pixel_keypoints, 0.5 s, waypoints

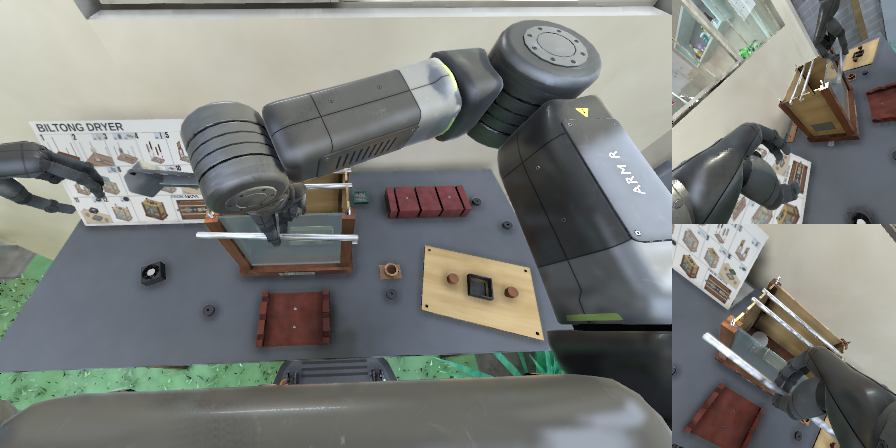R -101 17 413, 1 72 69, -4 -69 72, 7, tips 16 36 125, 24 59 125, 6 58 125, -10 42 58, -22 42 52. L -459 -46 432, 16 43 89, -78 60 -15, 40, tips 15 -19 124, 24 -74 126, 6 -74 125, -10 -40 66, -22 -39 60. Base. Head -2 54. Camera 617, 0 -55 -84

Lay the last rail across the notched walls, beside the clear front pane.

R418319424436435474438423458t501509497i499496499m500495498r500500500l501499501 L150391500231474501259447499t500500500i500500500m500500500r500500500l500500500 B500500500 E500500
